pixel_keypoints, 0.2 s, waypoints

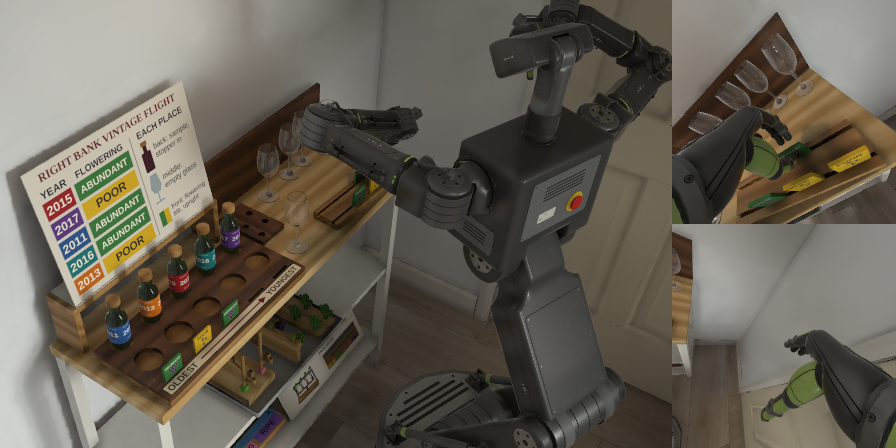R 463 -406 1941, -4 76 65, -35 -62 71, 96, tips 15 -12 123, 21 106 124, 4 106 125, -13 107 122, -28 104 102. L 67 -154 2021, -10 74 67, 80 46 -39, 23, tips 15 -28 124, 23 -66 125, 7 -66 125, -10 -40 66, -22 -39 60. Base. Camera 1256, 4 -76 -65

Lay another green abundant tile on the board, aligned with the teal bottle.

R689195500691277500668245500 L530364505528422506519415504t500494500i500505500m500506500r500500500l501499500 B500500500
